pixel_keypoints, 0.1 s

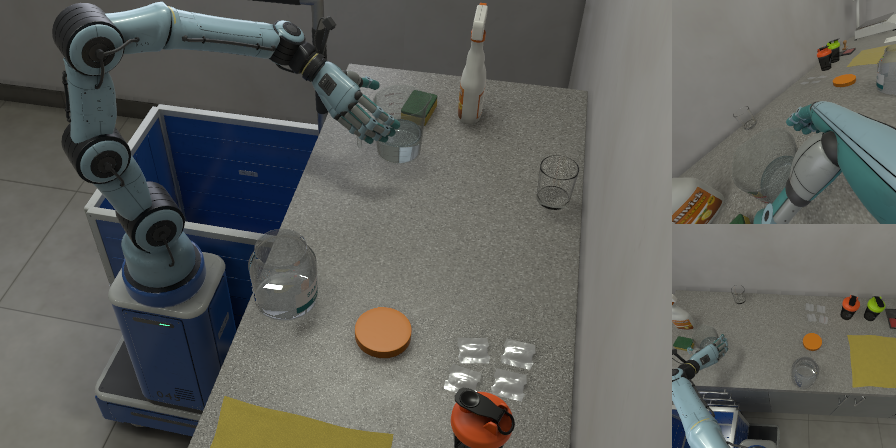R 108 -261 1797, 82 27 51, 21 68 -70, 114, tips 18 -23 140, 25 133 143, 5 135 143, -15 135 139, -34 132 116. Camera 2123, -3 -71 -70

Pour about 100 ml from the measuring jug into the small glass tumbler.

R516302509551304508566357509t500500500i500500500m500499500r500500500l500501500
